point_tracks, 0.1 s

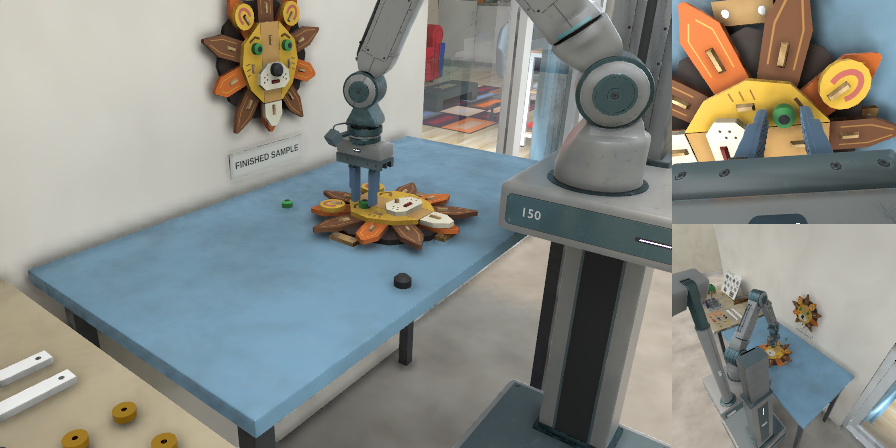R 58 -55 1215, 1 92 40, -76 -25 60, 34. Base. Camera 1302, -1 -92 -39
0: (363.7, 139.9, 1.167)
1: (373.6, 199.5, 1.199)
2: (353.1, 193.7, 1.231)
base: (0.000, 0.000, 0.000)

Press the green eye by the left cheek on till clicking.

0: (363.5, 136.0, 1.164)
1: (373.6, 195.8, 1.196)
2: (353.1, 190.1, 1.228)
